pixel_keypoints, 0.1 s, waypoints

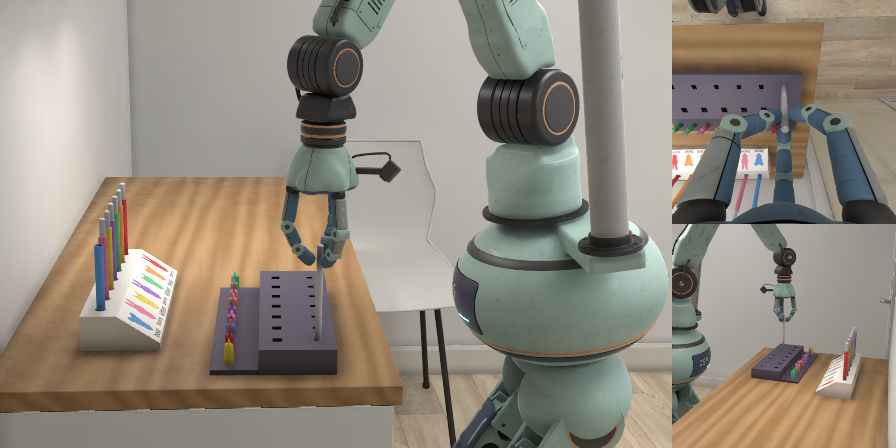R -21 41 1412, -3 97 25, -44 21 -87, 11, tips 0 -12 147, 13 8 146, -12 7 147. Base. Camera 558, 2 -97 -26

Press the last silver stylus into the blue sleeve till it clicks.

R486412500487541497480546504t500505500i496498500m505497500 B500499500
